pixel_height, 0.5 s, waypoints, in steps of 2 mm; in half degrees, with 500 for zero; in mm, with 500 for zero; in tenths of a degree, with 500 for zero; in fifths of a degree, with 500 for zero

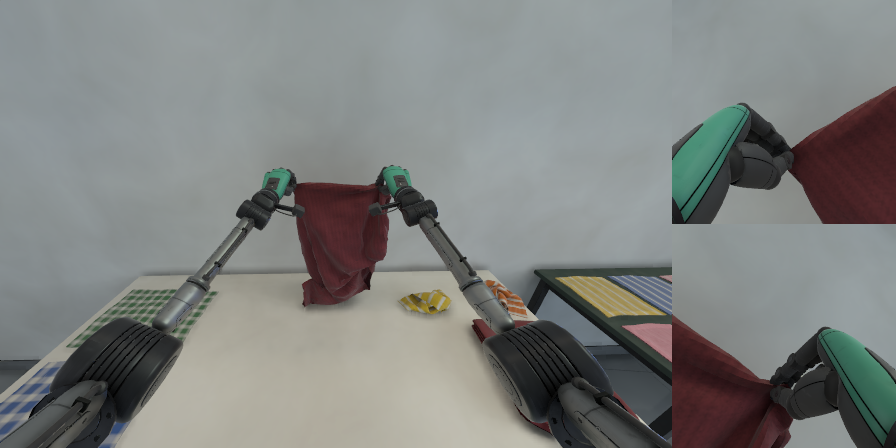R 141 198 706, -17 43 89, -9 -90 42, 0, tips 15 36 124, 22 48 125, 5 50 126, -13 47 122, -28 49 110. L -138 207 705, 18 44 88, -8 90 -43, 0, tips 17 -49 121, 16 -61 126, 4 -47 121, -12 -49 122, -28 -52 109. Base. Head 0 26. Camera 1546, 0 44 90, 100 0 0

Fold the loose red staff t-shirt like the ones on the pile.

R380211636488499498500t504534483i496480489m499491494r500500500l500501500 L292213632489500502500t502479487i504524491m500502499r500500500l500500500 B500500500
